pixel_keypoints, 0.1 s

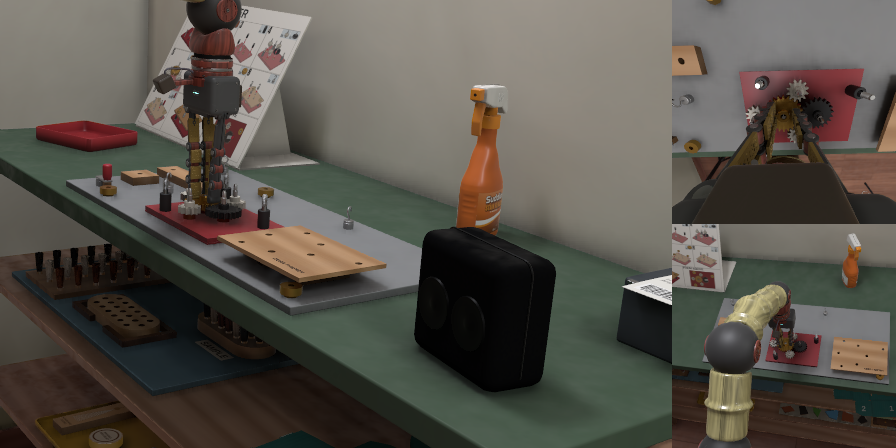R -202 -57 1577, -7 96 26, 61 24 -76, 26. Base. Camera 435, 7 -96 -26

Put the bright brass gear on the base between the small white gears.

R373332500363439502380450498 B500500500
